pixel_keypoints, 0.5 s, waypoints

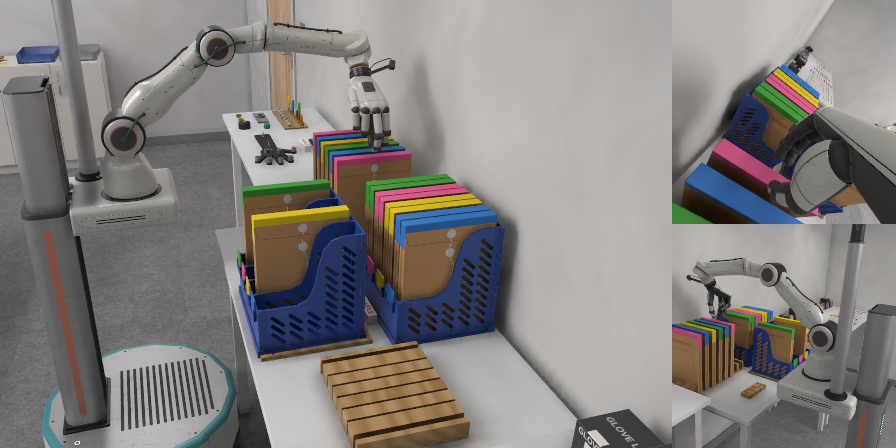R 115 -239 1920, 0 91 42, 27 40 -87, 37, tips 22 37 176, 34 95 178, 9 96 178, -14 57 93, -30 56 84. Base. Camera 958, 0 -91 -42

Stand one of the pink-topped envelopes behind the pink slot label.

R537340509532392511540402508t500500500i500500500m500500500r500500500l500500500 B500500500
